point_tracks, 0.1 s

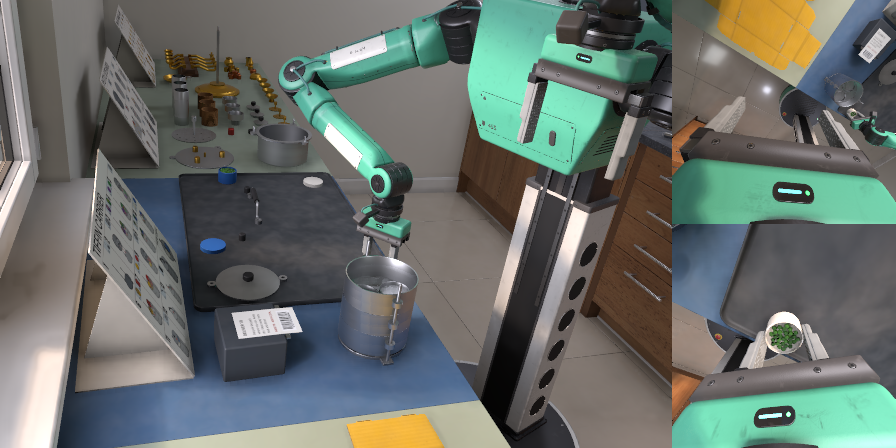R 97 90 1400, -10 88 46, -84 -32 43, 52. L 271 -87 707, -11 88 46, -59 -43 68, 110. Base. Camera 1504, 10 -88 -46
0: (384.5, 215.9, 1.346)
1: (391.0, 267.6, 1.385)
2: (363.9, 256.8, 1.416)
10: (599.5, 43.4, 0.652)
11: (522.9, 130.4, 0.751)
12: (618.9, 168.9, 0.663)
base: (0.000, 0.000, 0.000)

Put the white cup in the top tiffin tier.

0: (384.5, 215.3, 1.345)
1: (389.1, 266.3, 1.387)
2: (365.8, 257.0, 1.413)
10: (599.3, 43.5, 0.652)
11: (522.8, 130.5, 0.751)
12: (618.8, 169.0, 0.663)
